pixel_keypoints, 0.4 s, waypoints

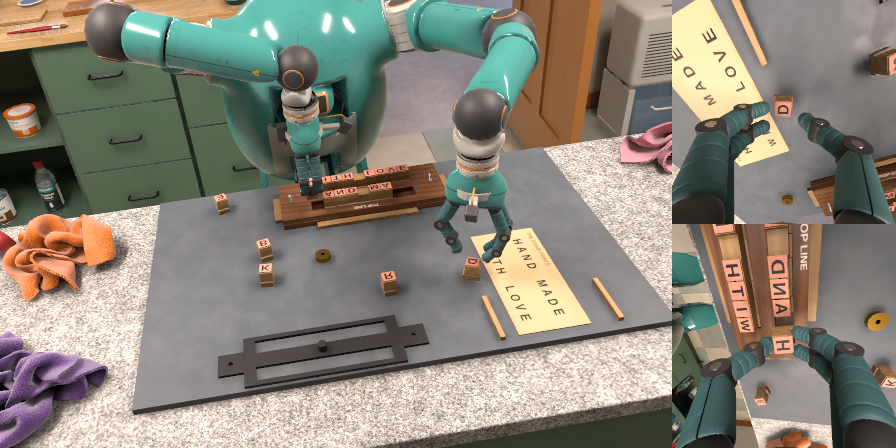R -48 -77 1208, 7 73 68, 14 67 -73, 18, tips 0 -18 145, 12 16 146, -12 17 146. L 217 36 1049, 8 80 60, -95 -12 29, 31, tips 0 25 145, 12 -24 147, -12 -23 147. Base. Camera 1605, -9 -80 -60

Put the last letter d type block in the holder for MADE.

R469366510474439506476451515t500508497i500494498m500495499 L638441501619531501651537500t500500500i500500500m500501500 B500500500
